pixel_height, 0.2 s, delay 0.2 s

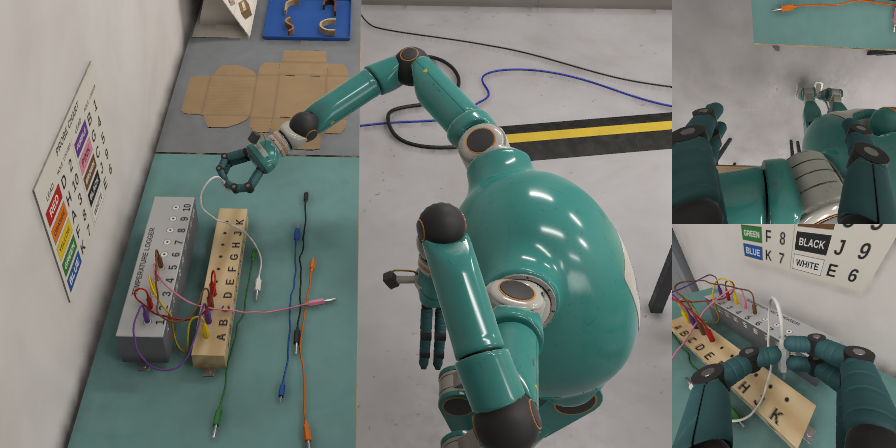R -260 1265 1478, -80 33 -50, -56 -14 82, 3, tips 0 -11 130, 12 8 131, -12 9 131. L 161 1098 913, 0 100 1, 4 -1 100, 126, tips 0 75 145, 12 -74 147, -12 -74 147. Base. Camera 1449, 0 69 73, 100 0 0

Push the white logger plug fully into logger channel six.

R196210170478494514497t500515489i500487491m500487492 L428326350500500500500 B500500500
